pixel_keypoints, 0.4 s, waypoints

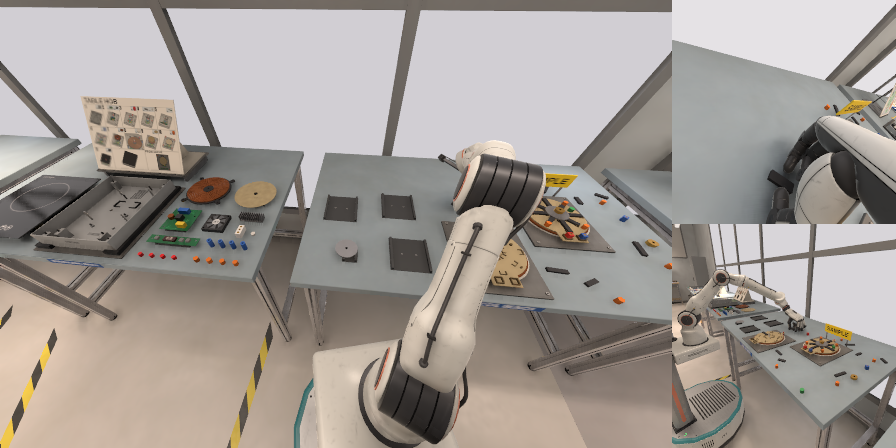R 530 -87 945, 0 68 73, 86 -37 35, 12, tips 24 43 155, 24 91 157, 9 61 105, -14 57 94, -30 55 85. Base. Head -8 47. Camera 631, 0 -68 -73

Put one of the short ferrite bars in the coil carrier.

R637433501622470504625467499t500504500i500494499m500500500r500500500l500500500 E501500
